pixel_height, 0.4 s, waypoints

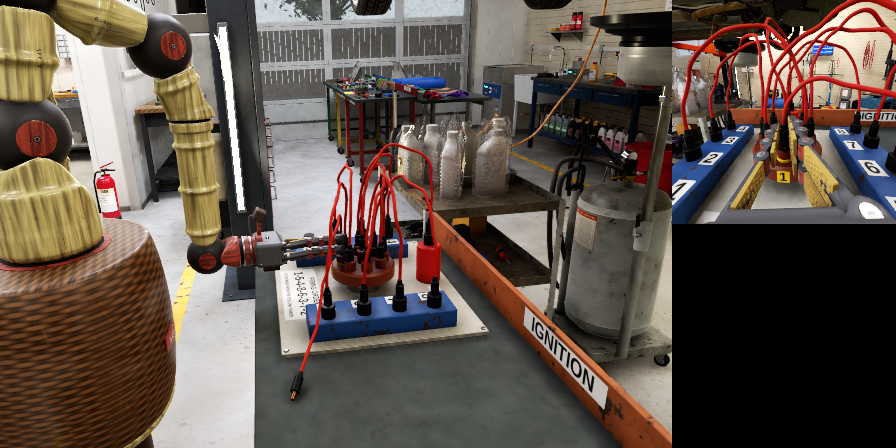R -17 423 1051, 97 4 25, 25 -2 -97, 13. Base. Camera 548, -1 34 94, 100 4 0

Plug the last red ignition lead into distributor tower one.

R333251105497501506487 B500500500
